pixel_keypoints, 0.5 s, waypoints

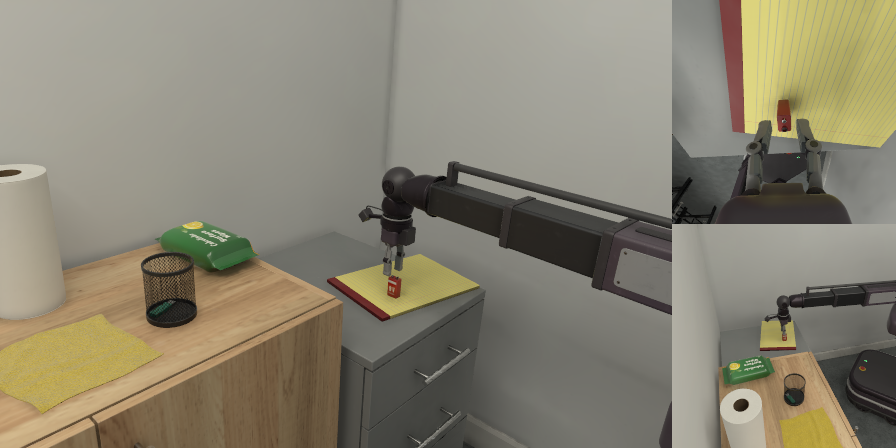R 127 98 1224, -3 93 37, 69 -25 68, 28. Camera 601, 3 -93 -36

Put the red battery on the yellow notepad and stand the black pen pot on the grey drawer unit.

R563401460553487461566479462
